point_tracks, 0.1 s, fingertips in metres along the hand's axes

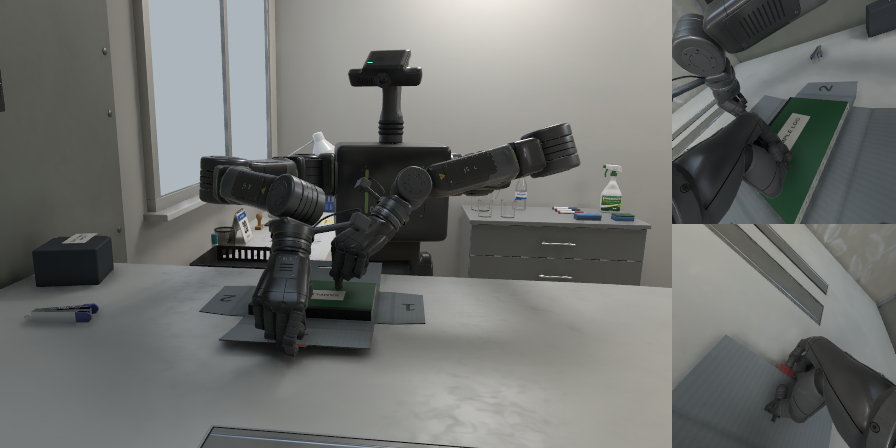R -59 181 775, 0 96 27, -12 27 -96, 15, tips 17 27 106, 17 71 107, 6 44 73, -10 40 66, -21 39 59. L 7 110 979, -26 94 24, 70 1 72, 0, tips 21 -44 80, 18 -45 124, 6 -43 74, -10 -40 67, -22 -38 60. Camera 346, 0 -98 -21
0: (292.9, 269.6, 0.743)
1: (297.0, 341.2, 0.792)
2: (292.5, 353.0, 0.759)
3 thumb: (0.017, 0.027, 0.106)
4 index: (0.017, 0.071, 0.107)
5 middle: (0.006, 0.044, 0.073)
6 ring: (-0.010, 0.040, 0.066)
7 little: (-0.021, 0.039, 0.059)
10: (356.2, 222.0, 0.950)
11: (342.4, 282.7, 0.986)
12: (334.9, 283.5, 0.972)
13 thumb: (0.021, -0.044, 0.080)
14 index: (0.018, -0.045, 0.124)
15 middle: (0.006, -0.043, 0.074)
16 ring: (-0.010, -0.040, 0.067)
17 little: (-0.022, -0.038, 0.060)

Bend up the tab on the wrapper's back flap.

0: (293.4, 270.6, 0.747)
1: (295.9, 345.8, 0.786)
2: (292.5, 353.8, 0.760)
3 thumb: (0.018, 0.033, 0.104)
4 index: (0.018, 0.064, 0.105)
5 middle: (0.006, 0.044, 0.071)
6 ring: (-0.010, 0.040, 0.063)
7 little: (-0.021, 0.039, 0.057)
10: (356.0, 226.5, 0.950)
11: (342.8, 287.1, 0.987)
12: (335.3, 288.0, 0.972)
14 index: (0.016, -0.056, 0.126)
15 middle: (0.006, -0.044, 0.075)
